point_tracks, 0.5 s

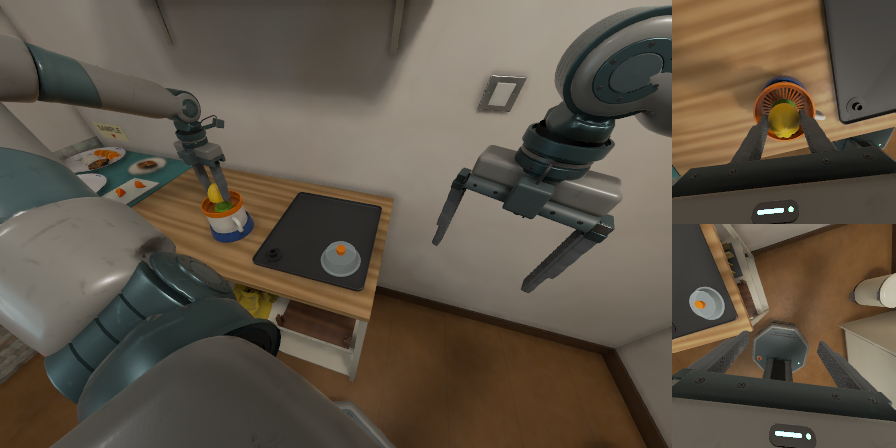R 235 55 365, 0 72 69, 75 46 -48, 128. L -380 -98 721, 0 72 69, 91 28 -30, 56. Base. Camera 583, 0 -72 -69
0: (522.0, 197.4, 0.282)
1: (435.7, 234.7, 0.400)
2: (532.9, 283.1, 0.329)
10: (201.8, 158.0, 0.639)
11: (226.2, 195.4, 0.710)
12: (208.3, 189.6, 0.733)
base: (0.000, 0.000, 0.000)

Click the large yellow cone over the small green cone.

0: (521.8, 197.3, 0.282)
1: (435.6, 234.6, 0.400)
2: (532.7, 282.9, 0.330)
10: (207.3, 170.5, 0.667)
11: (229.1, 204.8, 0.739)
12: (214.0, 199.8, 0.759)
